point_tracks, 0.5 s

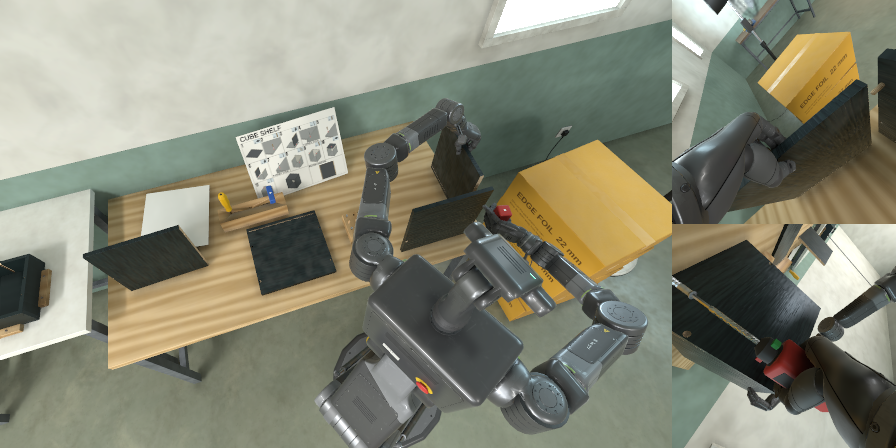R 536 -50 1213, -10 -85 51, -99 10 -3, 0, tips 16 34 121, 21 53 123, 5 39 114, -12 48 120, -27 91 108. L 473 -271 1311, 1 49 87, -99 13 -6, 8, tips 15 -31 124, 20 -55 125, 4 -53 125, -13 -52 121, -27 -52 108. Base. Camera 2033, -2 -51 -86
0: (503.1, 239.2, 1.152)
1: (493.9, 208.3, 1.213)
2: (488.2, 208.8, 1.212)
3: (0.016, 0.034, 0.121)
4: (0.021, 0.053, 0.123)
5: (0.005, 0.039, 0.114)
6: (-0.012, 0.048, 0.120)
7: (-0.027, 0.091, 0.108)
10: (473.1, 126.7, 1.207)
11: (458.7, 150.5, 1.310)
12: (466.0, 149.6, 1.312)
13: (0.015, -0.031, 0.124)
14: (0.020, -0.055, 0.125)
15: (0.004, -0.053, 0.125)
16: (-0.013, -0.052, 0.121)
17: (-0.027, -0.052, 0.108)
base: (0.000, 0.000, 0.000)

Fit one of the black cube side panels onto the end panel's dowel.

0: (500.9, 232.6, 1.164)
1: (491.9, 202.4, 1.226)
2: (486.3, 203.0, 1.225)
3: (0.016, 0.063, 0.109)
4: (0.020, 0.035, 0.116)
5: (0.005, 0.036, 0.113)
6: (-0.011, 0.045, 0.118)
7: (-0.027, 0.092, 0.109)
10: (474.9, 129.5, 1.204)
11: (461.0, 153.2, 1.307)
12: (466.1, 152.4, 1.309)
13: (0.014, -0.075, 0.100)
14: (0.019, -0.030, 0.111)
15: (0.005, -0.037, 0.114)
16: (-0.012, -0.047, 0.118)
